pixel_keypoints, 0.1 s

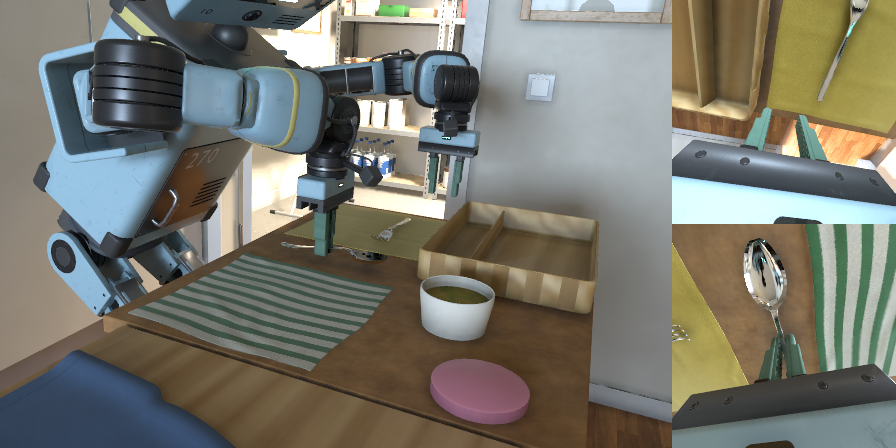R -20 36 917, -5 95 30, -44 25 -86, 7. L 218 -72 1146, -6 95 30, -91 -17 39, 35. Base. Camera 1129, 5 -96 -29

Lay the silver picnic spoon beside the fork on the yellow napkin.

R495394503495500499490505505 L613358500 B500500500
